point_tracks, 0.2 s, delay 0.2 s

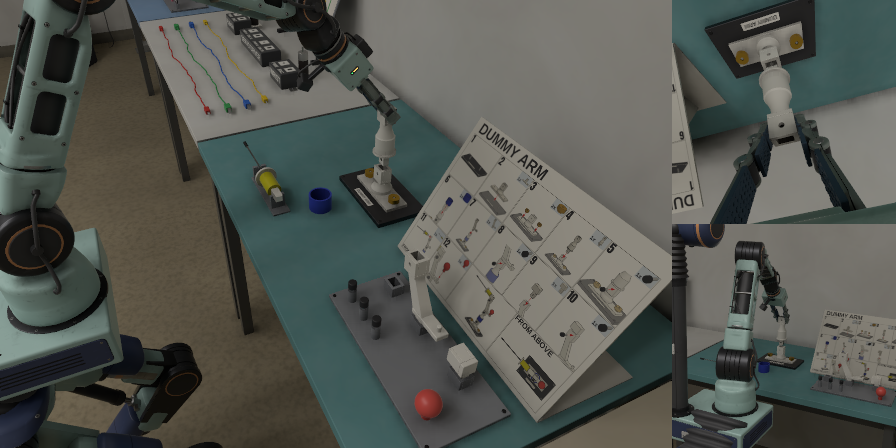R 100 -231 1058, 57 44 70, -41 -58 70, 32. Base. Camera 716, 0 -77 -64
0: (351.8, 71.0, 0.974)
1: (390.3, 114.5, 1.040)
2: (378.0, 103.5, 1.076)
base: (0.000, 0.000, 0.000)

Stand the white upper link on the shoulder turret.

0: (351.7, 74.6, 0.979)
1: (388.9, 116.7, 1.048)
2: (378.8, 107.5, 1.078)
